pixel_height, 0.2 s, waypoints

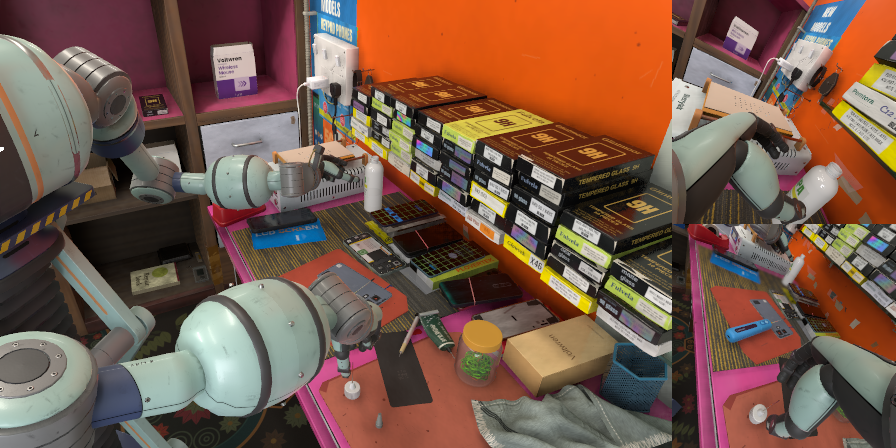R 22 582 533, 1 100 -1, 34 0 94, 42, tips 15 18 124, 24 75 125, 6 75 125, -10 40 66. L 28 546 1109, 83 41 37, 41 0 -91, 64, tips 15 -7 124, 24 -86 125, 6 -86 126, -10 -40 66. Camera 671, 0 53 85, 100 0 0

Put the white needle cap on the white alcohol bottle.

R351365063500500500500t500500500i500501500m500499500r500500501 L356171121500500500500t500500500i500500500m500499500r500500500
